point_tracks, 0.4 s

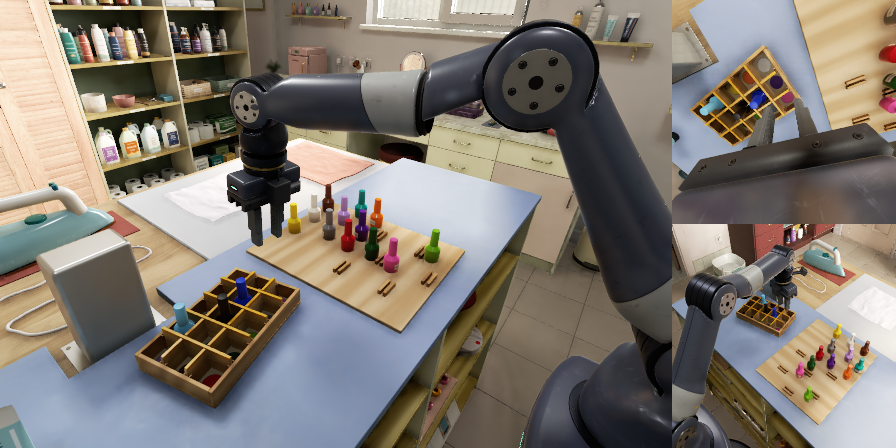R -119 17 637, -7 84 54, 69 -35 64, 30. Base. Camera 492, 2 -86 -51
0: (263.6, 168.5, 0.573)
1: (253.8, 238.1, 0.621)
2: (277.4, 227.4, 0.654)
base: (0.000, 0.000, 0.000)

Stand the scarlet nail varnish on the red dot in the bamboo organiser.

0: (307.1, 151.6, 0.638)
1: (296.8, 216.6, 0.685)
2: (316.4, 207.7, 0.717)
